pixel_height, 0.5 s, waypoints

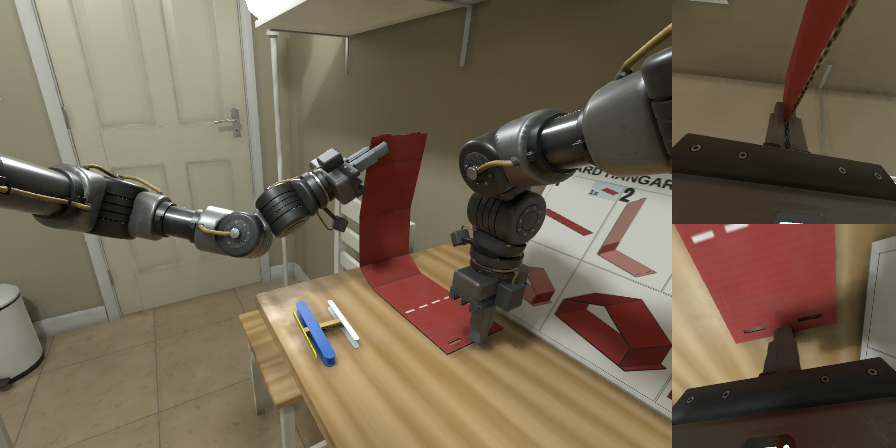R 230 359 428, 0 100 1, 88 0 47, 0. L 80 99 616, 82 -45 36, -47 -15 87, 2. Camera 374, 0 37 93, 100 -1 0

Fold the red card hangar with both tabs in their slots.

R477339004499500500501 L382160254541500523498
